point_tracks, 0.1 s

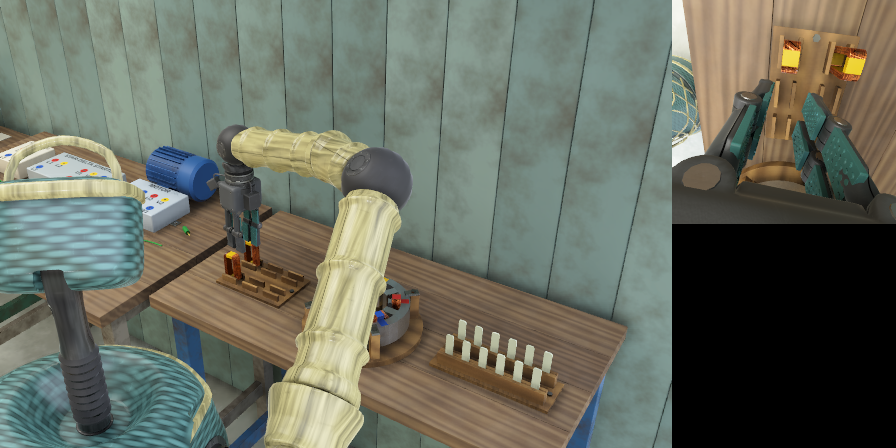R -210 33 1696, 0 88 48, 70 -34 62, 31. Camera 1007, -1 -87 -50
0: (239.5, 190.5, 1.638)
1: (234.0, 241.7, 1.681)
2: (251.4, 233.7, 1.712)

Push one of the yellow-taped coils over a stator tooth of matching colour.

0: (228.4, 190.4, 1.660)
1: (224.9, 241.4, 1.701)
2: (240.1, 232.3, 1.737)
